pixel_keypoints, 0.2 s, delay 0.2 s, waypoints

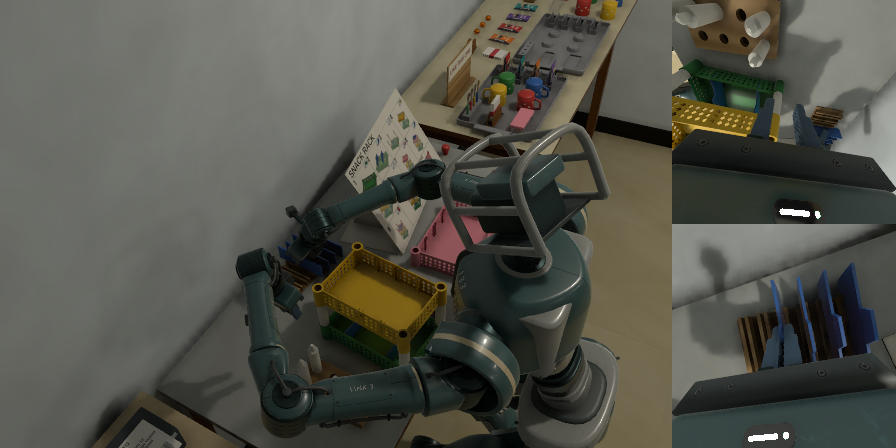R -107 91 1695, -31 45 84, 58 -61 54, 3. L -103 193 1384, 28 53 80, -79 -36 50, 28. Base. Camera 1291, -10 -71 -70

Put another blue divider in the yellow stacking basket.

R470480465454518463456513461 L435590500446620500462633500 B501500500
